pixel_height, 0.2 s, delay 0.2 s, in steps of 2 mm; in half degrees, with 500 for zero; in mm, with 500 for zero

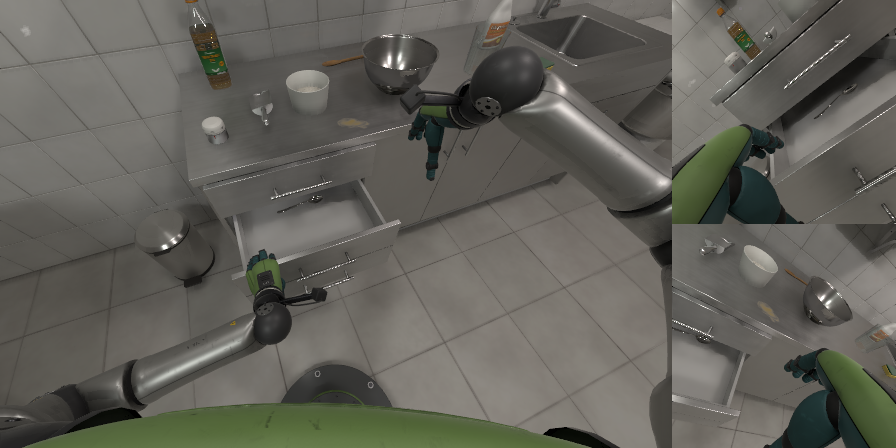R 174 359 417, 0 100 0, -10 0 100, 96, tips 15 -12 123, 21 106 124, 4 106 125, -13 107 122, -28 104 102. L -161 657 278, -11 95 30, 34 32 -88, 96, tips 15 12 123, 21 -105 125, 4 -107 125, -13 -107 122, -28 -104 102. Camera 1440, 0 83 56, 100 0 0

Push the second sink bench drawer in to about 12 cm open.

R421152540 L284302353500500500500t500500500i500499500m500500500r500500500
